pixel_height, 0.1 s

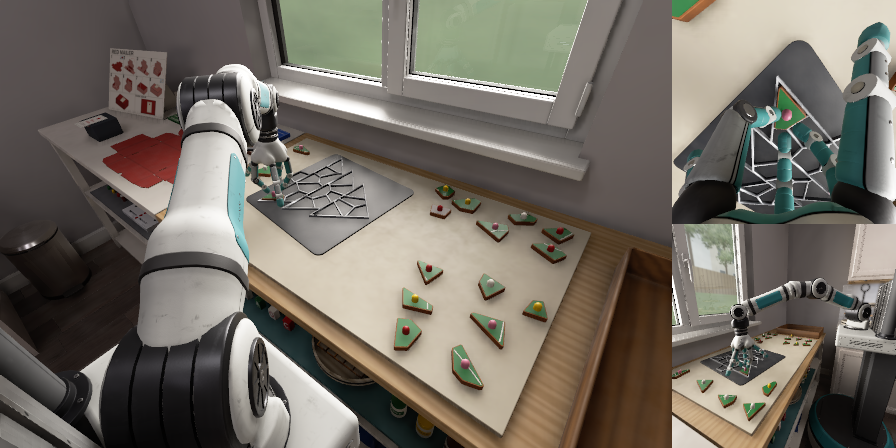R -225 550 858, -7 100 -5, 80 9 59, 24, tips 0 -20 146, 106 -35 135, 12 16 147, -11 16 146, -110 -36 131. Base. Camera 613, -5 63 77, 100 7 0

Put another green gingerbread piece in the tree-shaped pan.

R277186074500499500501t500500500i504499496m500501500r500499500l498500499 B500500500
